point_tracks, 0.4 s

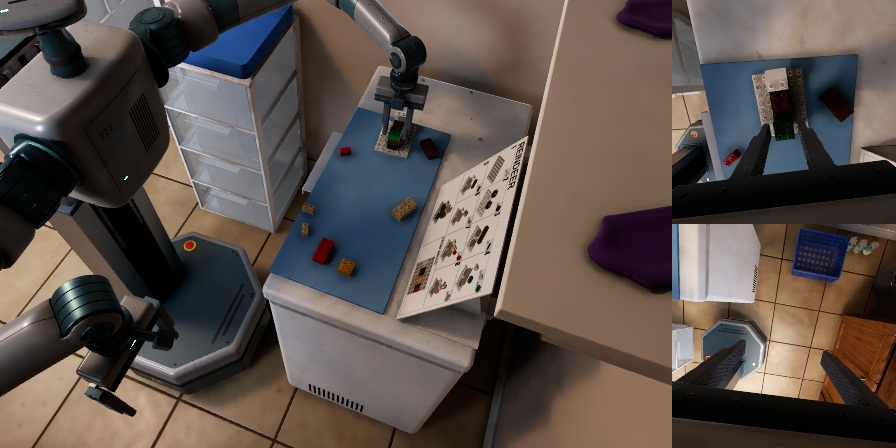R -320 250 840, -2 55 84, -34 78 -52, 128. L 166 -259 1374, -1 55 84, 96 25 -15, 45. Base. Camera 1927, 1 -55 -84
0: (124.6, 345.2, 0.740)
1: (170.7, 330.2, 0.878)
2: (124.3, 411.4, 0.802)
10: (399.5, 98.1, 1.274)
11: (405.6, 133.3, 1.369)
12: (383.0, 128.0, 1.379)
base: (0.000, 0.000, 0.000)

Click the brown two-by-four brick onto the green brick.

0: (124.3, 345.1, 0.740)
1: (170.5, 330.1, 0.879)
2: (124.1, 411.4, 0.802)
10: (400.9, 90.0, 1.251)
11: (407.1, 126.1, 1.347)
12: (383.9, 121.4, 1.356)
